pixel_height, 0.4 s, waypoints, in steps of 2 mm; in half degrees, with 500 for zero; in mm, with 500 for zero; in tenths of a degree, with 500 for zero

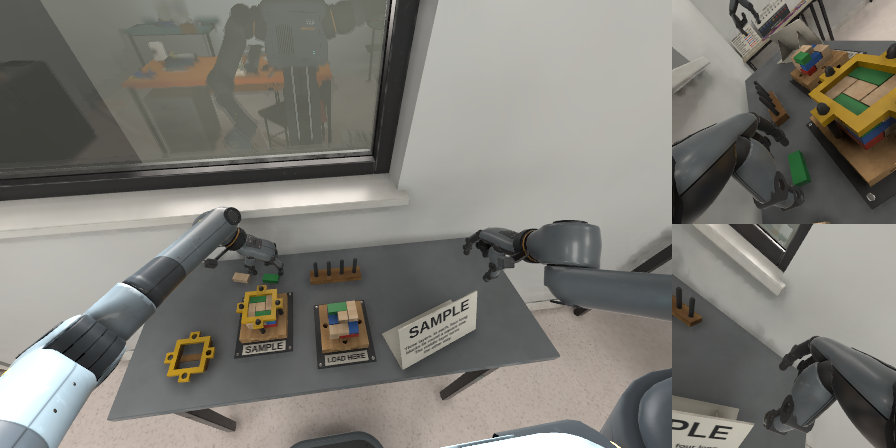R 349 522 368, -1 100 0, -13 0 99, 41, tips 17 7 124, 27 85 125, 6 44 75, -13 40 66. L -209 670 442, 0 100 0, -100 0 -9, 41, tips 17 -7 123, 27 -85 125, 6 -44 74, -13 -40 67. Base. Camera 1517, 0 72 69, 100 0 0

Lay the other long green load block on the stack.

R478261498500500500499t501500500i500500500m500500499r500500499 L267270423500500500499t500500500i499500500m500500500r500500499 B500500500
